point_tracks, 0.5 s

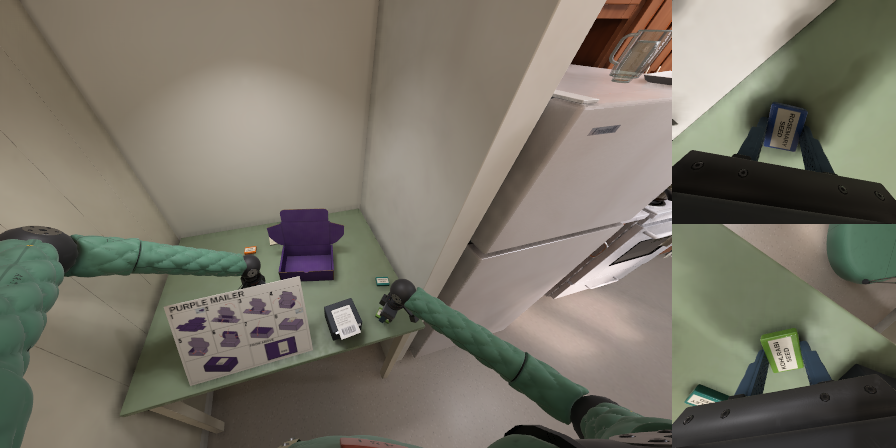R 201 375 928, -15 67 72, -52 57 -64, 44. L -342 324 988, -4 78 62, -82 -38 43, 44. Base. Head -5 41. Camera 914, 0 -75 -67
0: (393.3, 301.4, 0.842)
1: (386.3, 307.3, 0.949)
2: (380.4, 320.0, 0.908)
10: (252.2, 279.4, 0.913)
11: (252.6, 292.7, 1.002)
12: (262.4, 300.2, 0.974)
base: (0.000, 0.000, 0.000)
head: (-0.079, 0.720)

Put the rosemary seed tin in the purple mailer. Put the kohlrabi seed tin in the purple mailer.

0: (396.3, 292.3, 0.800)
1: (388.1, 300.5, 0.904)
2: (383.0, 311.4, 0.870)
10: (248.2, 270.4, 0.872)
11: (249.9, 285.6, 0.958)
12: (258.3, 292.0, 0.935)
